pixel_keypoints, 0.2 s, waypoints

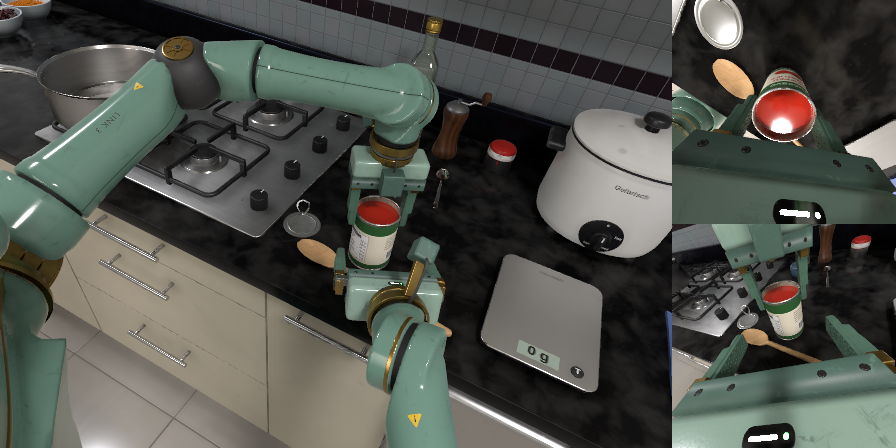R 67 52 617, -2 -39 92, 100 7 5, 110. L 68 -13 706, -10 74 67, 99 3 12, 73. Camera 1455, 10 -73 -68

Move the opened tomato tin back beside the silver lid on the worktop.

R558623501501548499589557501 L554387494564484489515476501
